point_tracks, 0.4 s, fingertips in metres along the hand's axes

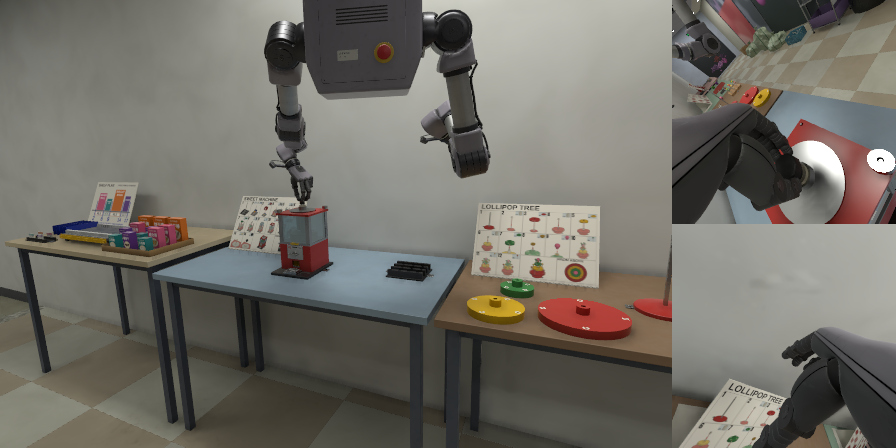R 498 -233 1531, 42 89 17, 71 -45 54, 96, tips 15 -12 123, 26 105 124, 5 106 125, -16 106 122, -40 102 103. L -145 -109 1683, 10 97 22, -61 -11 78, 28, tips 16 -25 124, 22 -67 126, 5 -68 125, -12 -43 55, -28 -40 51. Base. Camera 524, -4 -98 -20
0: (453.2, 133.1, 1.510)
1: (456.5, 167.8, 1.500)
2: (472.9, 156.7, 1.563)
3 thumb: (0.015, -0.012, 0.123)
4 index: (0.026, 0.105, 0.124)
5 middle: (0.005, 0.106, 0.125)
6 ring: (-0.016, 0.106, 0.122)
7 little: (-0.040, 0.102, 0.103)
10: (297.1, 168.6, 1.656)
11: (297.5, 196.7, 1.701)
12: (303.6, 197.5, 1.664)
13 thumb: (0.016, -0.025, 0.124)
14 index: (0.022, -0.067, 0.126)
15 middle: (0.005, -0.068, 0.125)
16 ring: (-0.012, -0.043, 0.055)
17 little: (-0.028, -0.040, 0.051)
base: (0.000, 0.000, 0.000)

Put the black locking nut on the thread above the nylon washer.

0: (453.4, 133.0, 1.510)
1: (456.7, 167.7, 1.500)
2: (473.0, 156.6, 1.562)
10: (299.6, 168.5, 1.659)
11: (297.3, 196.8, 1.700)
12: (304.8, 197.6, 1.666)
13 thumb: (0.016, -0.024, 0.124)
14 index: (0.022, -0.068, 0.125)
15 middle: (0.005, -0.069, 0.125)
17 little: (-0.027, -0.039, 0.052)
